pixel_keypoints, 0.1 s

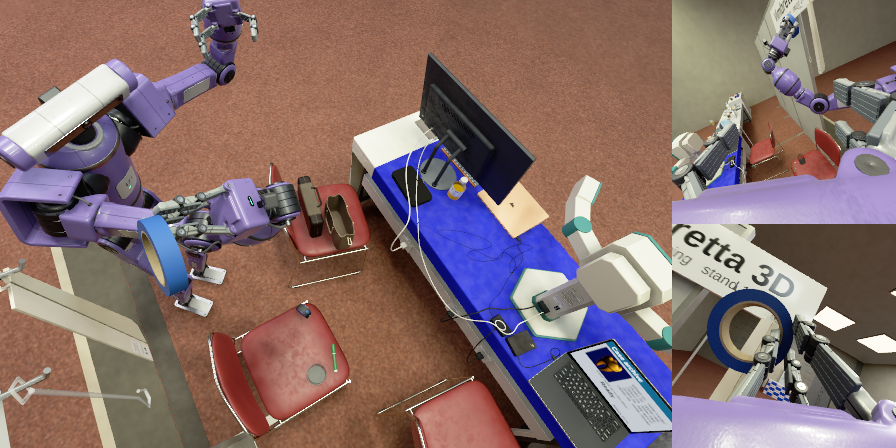R -248 0 522, -56 17 -81, -41 -91 9, 14. L -286 -479 959, 21 91 -36, -98 20 -6, 128. Camera 2215, 9 -45 -89

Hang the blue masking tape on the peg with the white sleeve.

R365461406289505410282484405 L388183500
